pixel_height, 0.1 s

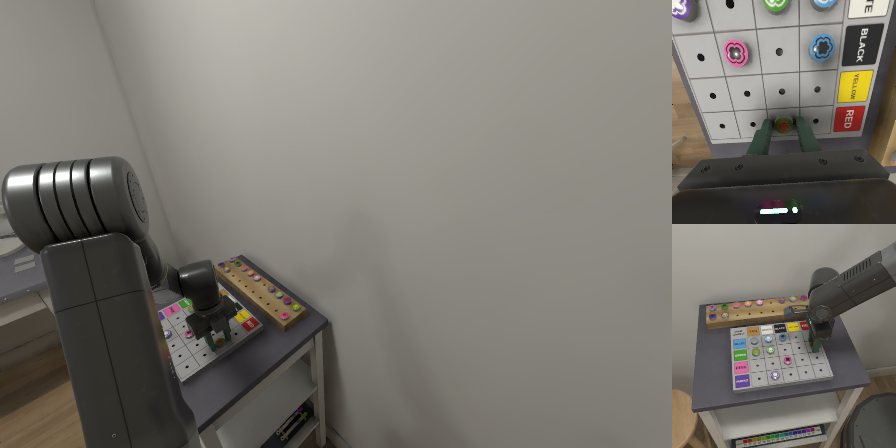R -320 651 502, 0 100 -1, 66 0 75, 35. Camera 685, 0 49 87, 100 0 0

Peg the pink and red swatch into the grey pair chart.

R219336050500500500500
